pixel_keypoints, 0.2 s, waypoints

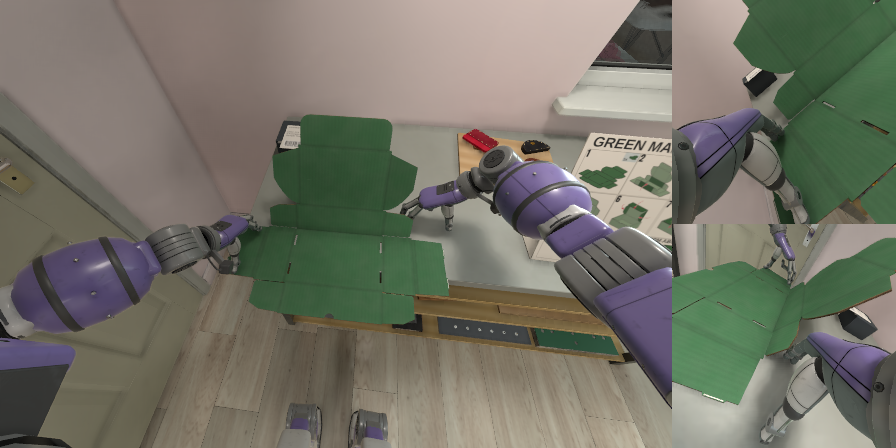R 241 -1 686, 1 63 78, -97 -18 16, 96, tips 15 -12 123, 24 106 124, 6 106 125, -10 40 66. L -229 57 653, 2 50 86, -27 83 -48, 96, tips 14 20 118, 24 -106 124, 6 -104 126, -10 -40 66. Base. Head 5 55. Camera 1382, 0 -57 -82

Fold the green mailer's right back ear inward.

R606458448614515454568499459t500500500m500500500r500500500 L396505532401572519422514525t497496502i500500500m504498502r500500500 B500500500 E499500
